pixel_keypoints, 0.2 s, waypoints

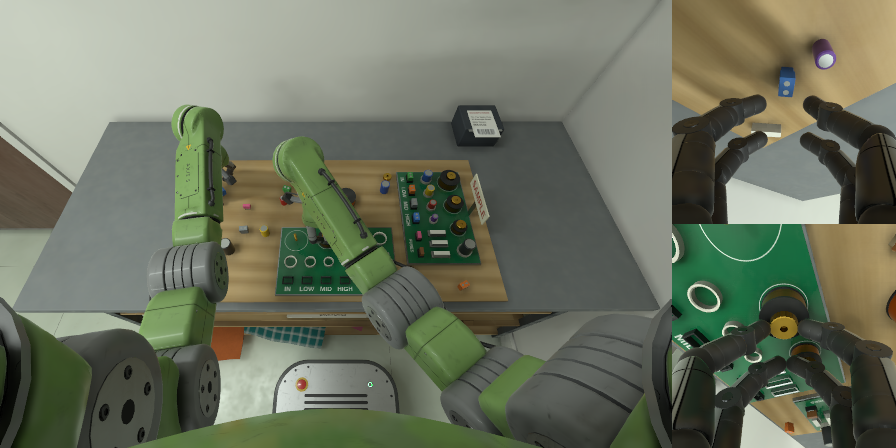R -9 26 752, 24 56 79, 36 -81 46, 22, tips 18 -18 147, 18 20 146, -18 9 146, -18 -6 146. L -338 -127 842, -25 27 93, -68 64 -37, 30, tips 18 23 147, 18 -23 146, -18 -23 147, -18 23 146. Base. Head 0 60. Camera 730, 0 -50 -87

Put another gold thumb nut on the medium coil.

R483473497496524501497498509t500495500i500506500m500507500r500493500 L372400500i500499500m500500500r500500500 B500500500
